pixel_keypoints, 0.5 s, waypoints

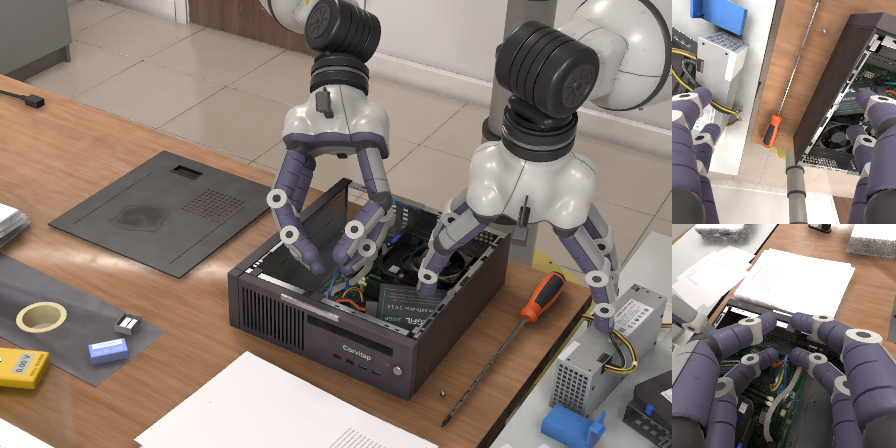R -9 41 1393, -5 95 -30, -99 0 17, 18, tips 29 -22 234, 29 21 234, -29 21 234, -29 -22 234. L 238 80 1351, 2 74 67, -96 -17 23, 202, tips 29 116 235, 29 -115 234, -29 -116 235, -29 115 235. Camera 930, 2 -84 -55

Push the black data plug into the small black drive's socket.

R506445507504570509481567510t500502501i500500501m500500501r500500501 L687487500i500500500m500500500r500500500
